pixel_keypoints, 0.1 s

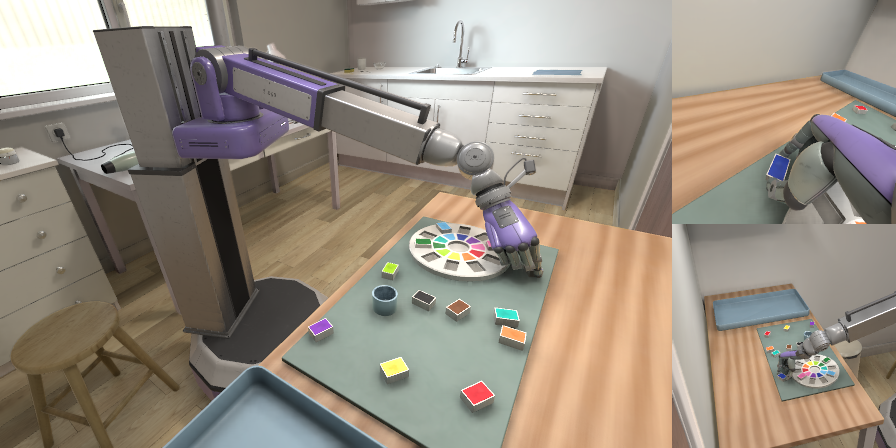R 381 79 672, 49 78 39, -9 49 -87, 15, tips 15 22 122, 15 68 123, 6 36 86, -9 31 78, -18 32 70. Base. Camera 1245, -6 -87 -48

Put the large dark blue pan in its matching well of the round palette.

R676486499693555490697563508t501510497i502486497m501498497r500499496l502499496 B500500500
